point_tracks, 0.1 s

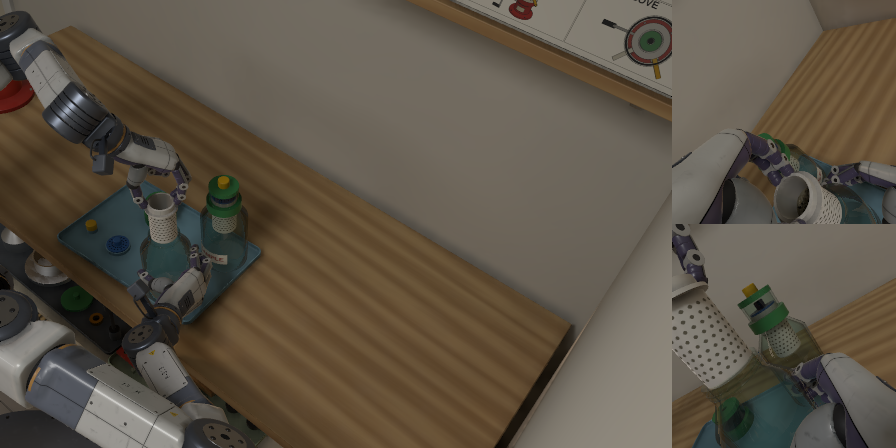R -316 75 1297, -51 -41 76, 85 -38 37, 90, tips 15 -5 124, 21 104 125, 4 97 125, -12 96 122, -28 97 106. L -305 -44 1189, -8 70 71, -92 23 -33, 40, tips 15 -18 124, 23 -74 126, 7 -72 125, -10 -43 55, -22 -42 51. Base. Camera 1111, 11 -68 -72
0: (190.1, 293.1, 1.206)
1: (140.4, 274.1, 1.277)
2: (195.2, 250.9, 1.317)
3: (0.015, -0.005, 0.124)
4: (0.021, 0.104, 0.125)
5: (0.004, 0.097, 0.125)
6: (-0.012, 0.096, 0.122)
7: (-0.028, 0.097, 0.106)
10: (152.0, 143.5, 1.103)
11: (142.1, 201.3, 1.179)
12: (176.7, 193.8, 1.199)
13: (0.015, -0.018, 0.124)
14: (0.023, -0.074, 0.126)
15: (0.007, -0.072, 0.125)
16: (-0.010, -0.043, 0.055)
17: (-0.022, -0.042, 0.051)
base: (0.000, 0.000, 0.000)

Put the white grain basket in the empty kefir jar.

0: (190.0, 293.1, 1.206)
1: (144.2, 272.5, 1.280)
2: (191.5, 252.4, 1.314)
3: (0.015, 0.016, 0.126)
4: (0.021, 0.096, 0.127)
5: (0.004, 0.092, 0.125)
7: (-0.028, 0.098, 0.106)
10: (153.0, 153.5, 1.118)
11: (147.5, 208.9, 1.196)
12: (173.1, 203.3, 1.211)
13: (0.017, -0.035, 0.121)
14: (0.023, -0.065, 0.124)
15: (0.007, -0.066, 0.124)
16: (-0.010, -0.044, 0.055)
17: (-0.021, -0.042, 0.051)
